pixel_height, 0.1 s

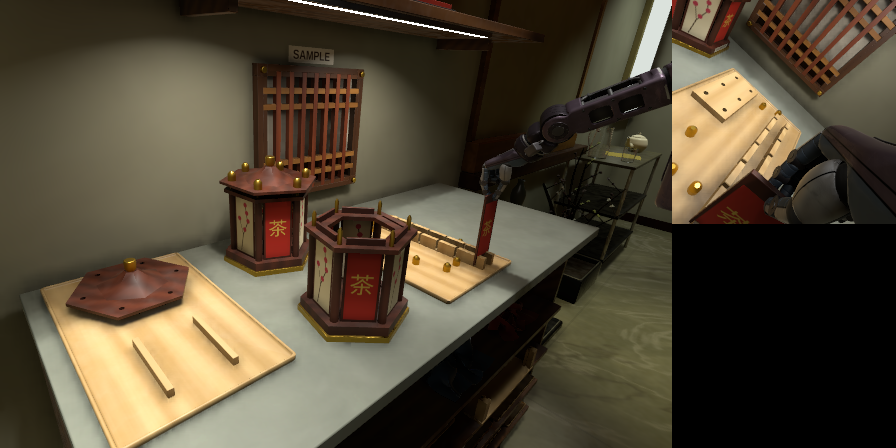R 381 260 881, 0 100 0, -69 0 73, 1, tips 13 31 105, 20 45 106, 5 45 106, -9 34 55, -17 33 50. Base. Camera 446, 2 37 93, 100 -6 0

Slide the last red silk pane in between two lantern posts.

R491193187500500500499t502513495i498495498m499494497r500500497l500500498 B500500500
